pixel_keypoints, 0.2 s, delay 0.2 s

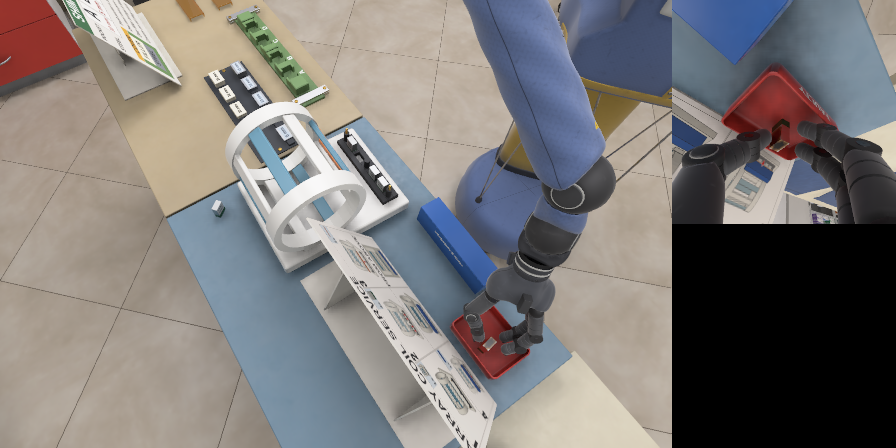R 310 221 777, -11 80 59, 97 22 -12, 30, tips 0 -27 177, 15 26 178, -15 26 178. Base. Camera 844, -1 -44 -90

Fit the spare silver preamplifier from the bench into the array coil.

R682592458t500500500i500501500m500501500 B500500500
